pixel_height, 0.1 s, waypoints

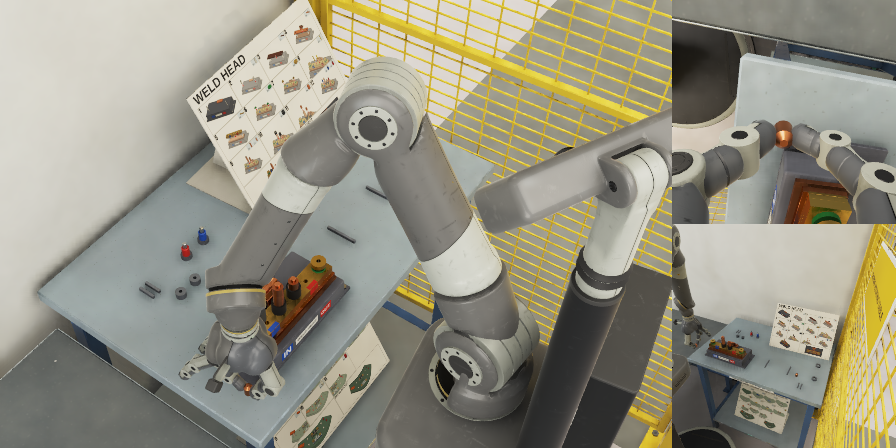R -147 1358 816, 0 100 1, -88 -1 47, 9, tips 0 -17 175, 30 108 169, 0 15 177, -30 107 170. Camera 1446, 0 75 66, 100 0 0

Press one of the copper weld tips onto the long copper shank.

R249350158500499500491t500521490i500490506m500467481r500493504
